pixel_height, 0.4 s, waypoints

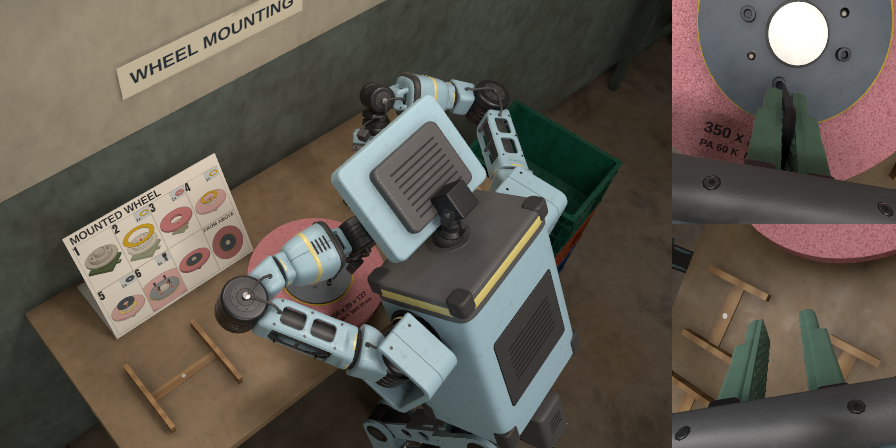R 197 1530 1253, 4 84 -54, -97 16 17, 24. L 95 1567 991, -20 97 17, 65 0 76, 6. Base. Camera 1733, 5 81 58, 100 -6 0

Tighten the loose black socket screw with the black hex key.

R373176203 L332268169500498500494 B500500500
